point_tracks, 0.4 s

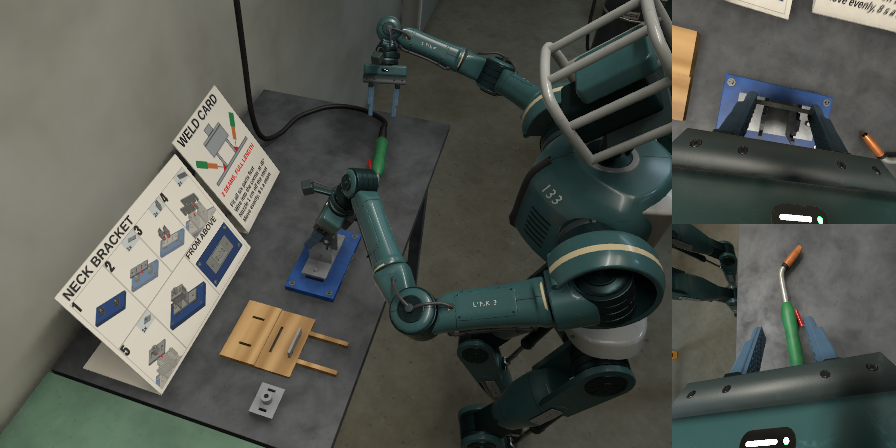R 122 -296 1588, -6 97 22, -99 -9 10, 50. L -46 17 1382, -46 48 75, 33 -69 64, 66. Base. Camera 1117, -2 -69 -72
0: (384.8, 64.1, 1.562)
1: (394.4, 111.9, 1.584)
2: (367.9, 110.1, 1.591)
10: (339.1, 204.2, 1.292)
11: (321.5, 217.8, 1.409)
12: (308.3, 243.7, 1.354)
base: (0.000, 0.000, 0.000)

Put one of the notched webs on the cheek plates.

10: (339.4, 211.4, 1.308)
11: (321.3, 225.6, 1.422)
12: (309.8, 248.6, 1.373)
